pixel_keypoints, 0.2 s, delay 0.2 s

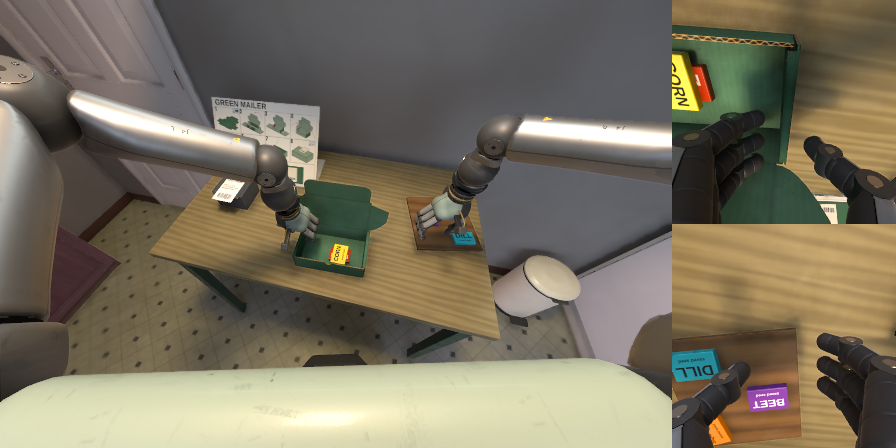R 297 19 672, -5 60 80, -100 -5 -2, 61, tips 0 -41 145, 23 38 147, 0 38 147, -23 39 147. L -110 21 696, 5 37 93, -98 -16 12, 36, tips 0 28 145, 23 -26 147, 0 -26 147, -23 -26 146. Base. Camera 1459, 0 -59 -80

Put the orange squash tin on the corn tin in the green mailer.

R632438590627479580600479576t500500500i500500500m500500500r500500500 L457496544458515536473519538t500500500i500500500m500500500r500500500 B500500500
